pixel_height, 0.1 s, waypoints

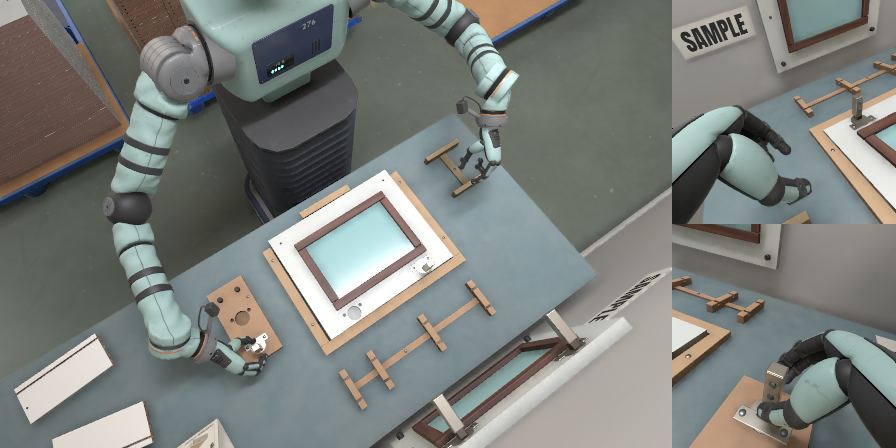R -174 975 56, 48 82 32, 55 0 -84, 31, tips 12 18 105, 20 61 105, 5 61 105. L 315 877 449, -41 87 -27, -55 0 84, 19, tips 12 -17 105, 13 -61 105, 6 -37 62. Base. Camera 1027, 0 94 34, 100 0 0

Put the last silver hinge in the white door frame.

R256349048501500500490t501506500i500496500m500496500 L468172151500500500499t499500500i500500500m500500499 B500500500
